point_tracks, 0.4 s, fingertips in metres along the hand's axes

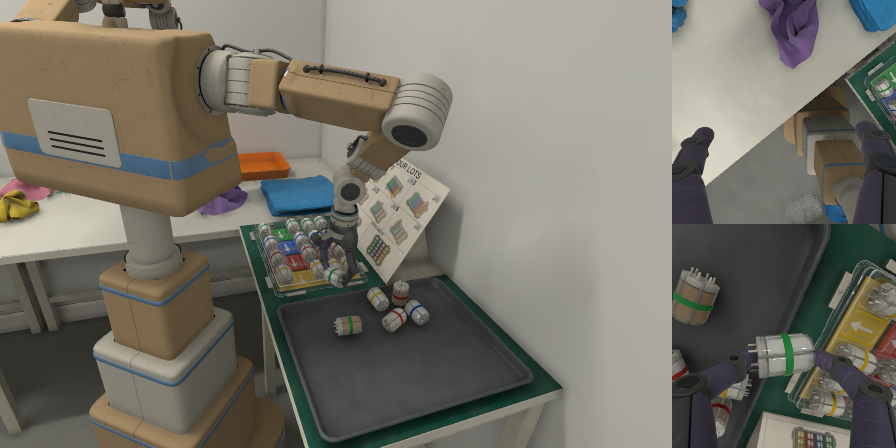R 0 117 960, -12 85 52, -64 -47 61, 47, tips 0 -32 146, 0 32 147. L -500 -373 1250, -5 89 45, 94 19 -28, 126, tips 0 75 146, 0 -74 147. Base. Camera 634, 5 -89 -45
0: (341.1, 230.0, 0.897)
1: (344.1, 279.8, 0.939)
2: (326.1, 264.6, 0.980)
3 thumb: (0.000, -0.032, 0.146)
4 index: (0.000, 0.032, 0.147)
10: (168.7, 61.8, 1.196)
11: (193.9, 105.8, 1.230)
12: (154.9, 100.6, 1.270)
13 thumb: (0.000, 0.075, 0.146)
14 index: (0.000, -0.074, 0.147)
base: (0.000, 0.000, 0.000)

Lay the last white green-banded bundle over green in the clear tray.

0: (317.8, 208.1, 0.993)
1: (319.8, 253.3, 1.037)
2: (309.4, 243.0, 1.073)
3 thumb: (0.000, -0.021, 0.144)
4 index: (0.000, 0.016, 0.143)
10: (169.0, 61.9, 1.197)
11: (194.1, 105.9, 1.231)
12: (155.1, 100.7, 1.271)
